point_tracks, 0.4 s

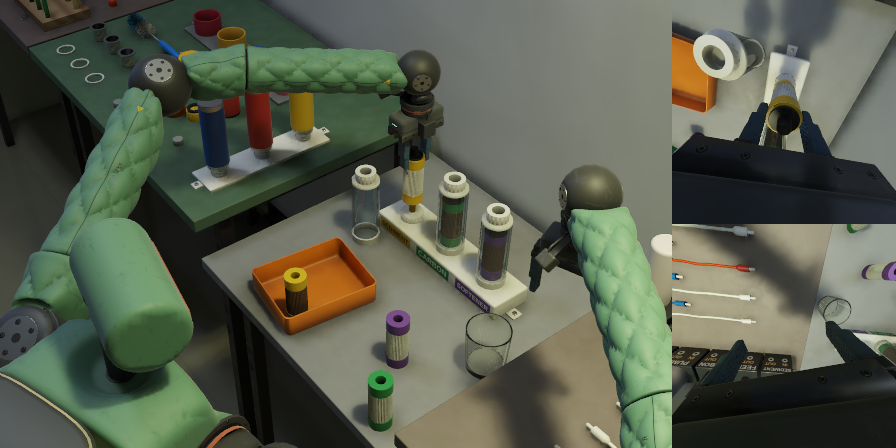R 369 117 1485, 2 76 65, -81 -36 45, 110. L 166 -139 1987, 2 77 64, 81 -39 44, 44. Camera 1292, -2 -76 -65
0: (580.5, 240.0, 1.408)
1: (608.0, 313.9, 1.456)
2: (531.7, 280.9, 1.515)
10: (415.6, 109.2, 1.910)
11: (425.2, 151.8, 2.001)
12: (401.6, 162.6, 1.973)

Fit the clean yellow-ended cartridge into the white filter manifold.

0: (580.2, 240.0, 1.406)
1: (607.7, 314.0, 1.454)
2: (531.3, 280.9, 1.513)
10: (415.6, 110.1, 1.911)
11: (422.9, 153.5, 2.000)
12: (404.3, 162.2, 1.978)
